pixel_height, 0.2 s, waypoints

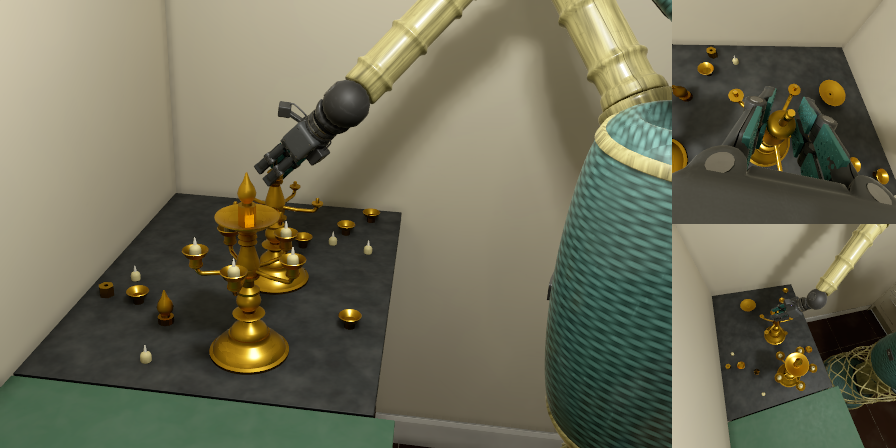R -109 521 1398, -61 70 37, 52 0 86, 31. Camera 772, 1 42 91, 100 -3 0

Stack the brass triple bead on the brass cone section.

R272170246500500500516
